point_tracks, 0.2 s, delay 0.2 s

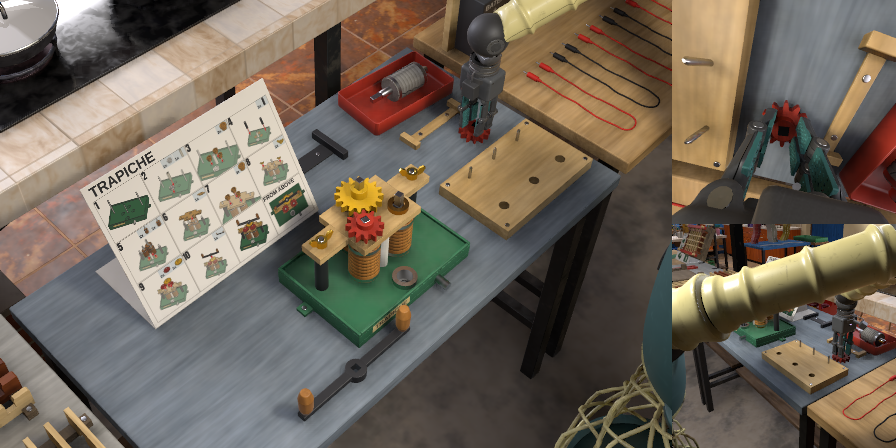R 308 -228 2044, 0 66 75, -71 -53 47, 29. Base. Camera 1407, 0 -66 -75
0: (481.5, 76.8, 1.953)
1: (483.9, 124.7, 2.032)
2: (466.4, 113.9, 2.055)
base: (0.000, 0.000, 0.000)

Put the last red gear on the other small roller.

0: (481.6, 64.9, 1.917)
1: (478.7, 110.8, 2.002)
2: (471.4, 106.4, 2.012)
